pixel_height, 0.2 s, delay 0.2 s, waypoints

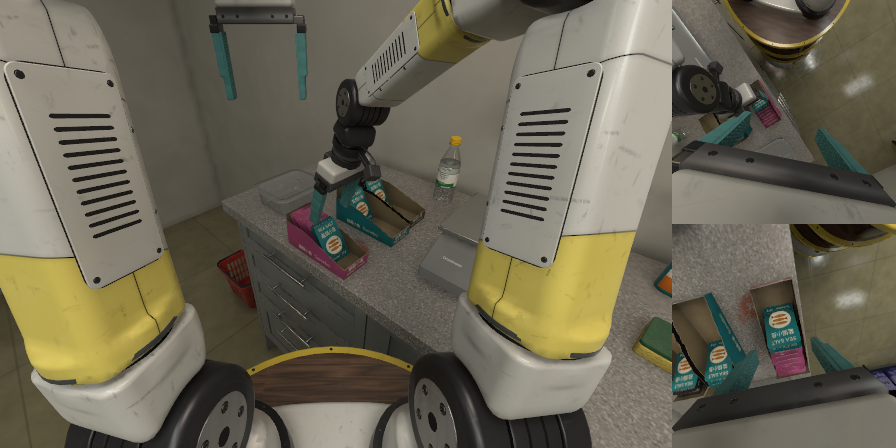R -13 368 591, -22 95 22, -69 0 -72, 89. L -118 104 548, 0 100 0, -100 0 -2, 110. Camera 509, 0 57 82, 100 0 0

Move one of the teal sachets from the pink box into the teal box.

R328224094499501500497 L266090406
